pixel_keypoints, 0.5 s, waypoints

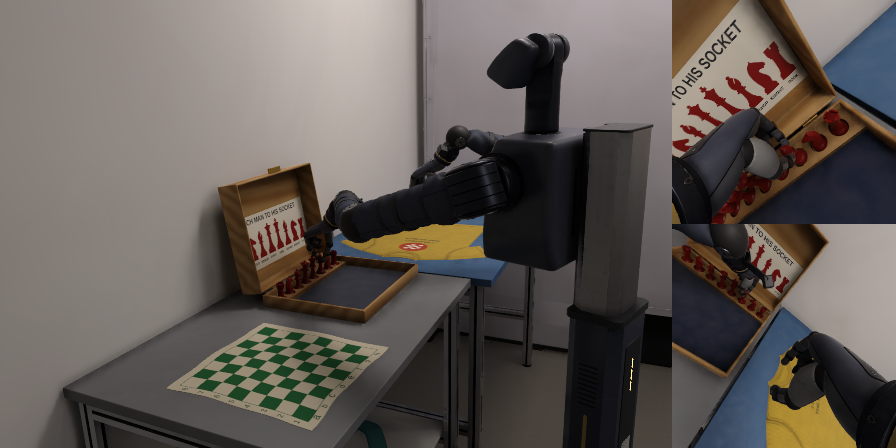R 272 -72 1810, 4 97 24, -90 -6 43, 22, tips 15 21 124, 15 73 125, 6 43 74, -10 40 66, -21 39 59. L -49 103 1810, -1 96 29, 82 17 -54, 5, tips 16 -33 124, 16 -60 125, 7 -45 63, -10 -43 56, -22 -42 51. Base. Camera 608, -4 -97 -24

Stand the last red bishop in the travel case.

R585407500t500500500i500499500m500500500r500500500l500500500 L483496500486552502481550499t501491498i501508498m500500500r500500500l501501500 B500500500
